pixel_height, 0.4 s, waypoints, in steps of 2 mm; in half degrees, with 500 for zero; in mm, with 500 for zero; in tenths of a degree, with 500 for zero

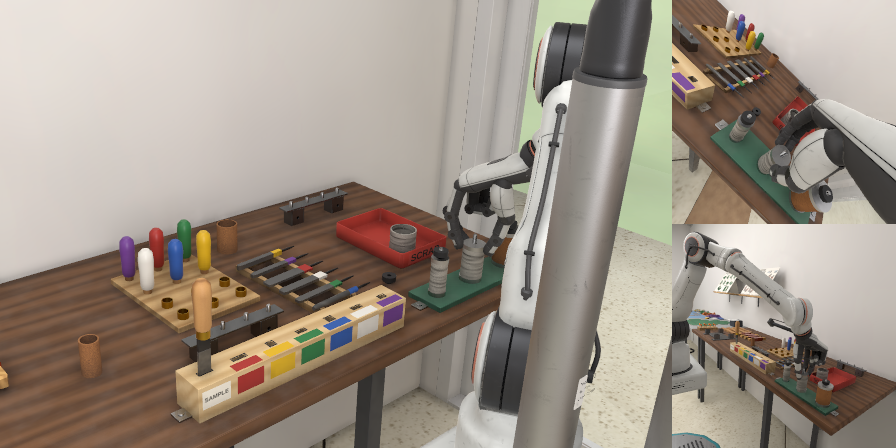R 288 620 1345, -4 100 2, -82 -4 57, 35, tips 21 37 177, 34 93 178, 9 94 178, -14 57 92, -31 56 83. Base. Camera 1512, 2 40 91, 100 -4 0

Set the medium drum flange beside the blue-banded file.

R475231456500500500484t501511498i499495499m500493499r500501493l501501495 B500500500
